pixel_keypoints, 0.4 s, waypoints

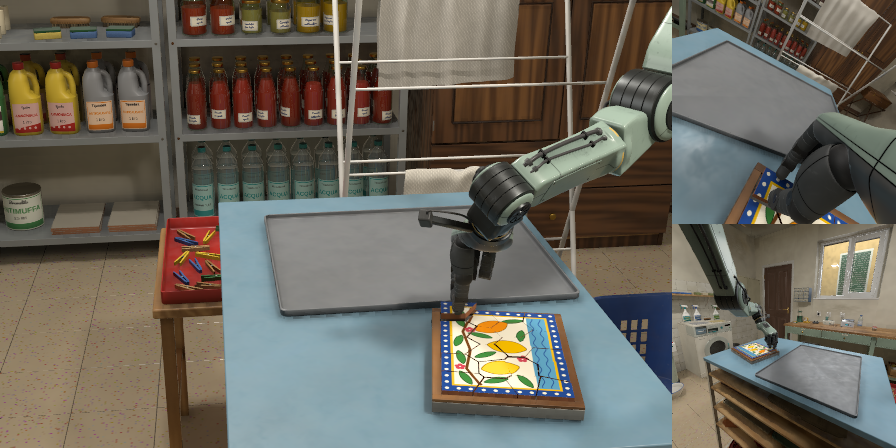R 195 117 1508, -11 91 40, 10 -39 92, 7, tips 19 37 149, 22 72 150, 8 54 76, -14 52 68. Base. Camera 758, 1 -92 -39

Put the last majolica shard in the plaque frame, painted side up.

R633515502620620504620612500t502518494i502483494m500500500r500500500 B500500500
